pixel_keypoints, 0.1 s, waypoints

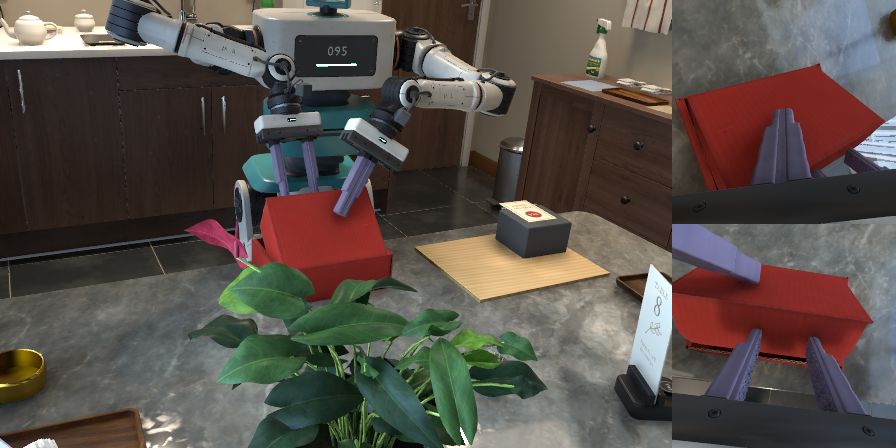R -71 -55 1366, 17 98 -8, -91 13 -40, 51. L 12 -29 1320, -45 89 -9, -79 -45 -42, 0. Base. Camera 660, 5 -91 -40

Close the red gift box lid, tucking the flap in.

R452394513479477513444484512 L527404517497480516505486516 B500500500
